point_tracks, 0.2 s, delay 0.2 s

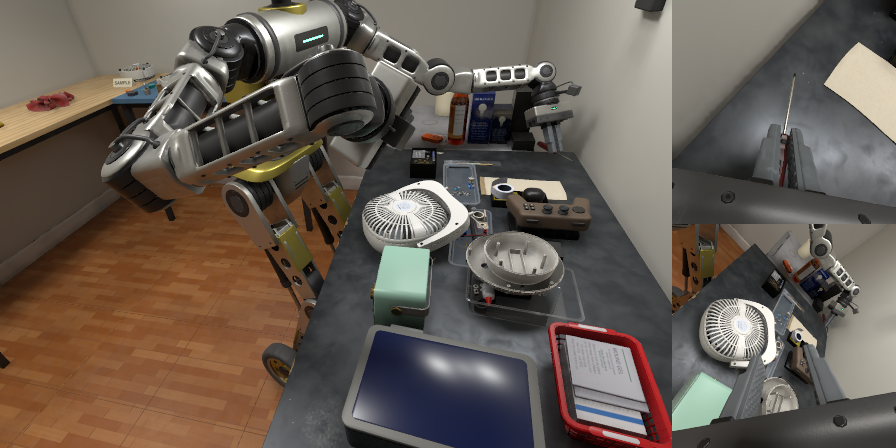R 84 -131 526, 40 -6 91, 51 -81 -28, 40. L 614 -212 1038, 20 98 0, -97 20 -14, 9. Base. Camera 1271, -8 -82 -57
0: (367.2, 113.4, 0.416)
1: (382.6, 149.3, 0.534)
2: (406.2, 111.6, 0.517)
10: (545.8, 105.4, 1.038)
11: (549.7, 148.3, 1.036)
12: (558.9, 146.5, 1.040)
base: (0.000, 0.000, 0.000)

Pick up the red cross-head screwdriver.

0: (371.3, 110.0, 0.416)
1: (385.1, 147.1, 0.535)
2: (410.7, 110.6, 0.518)
10: (544.2, 102.1, 1.027)
11: (549.5, 145.1, 1.026)
12: (556.0, 143.9, 1.029)
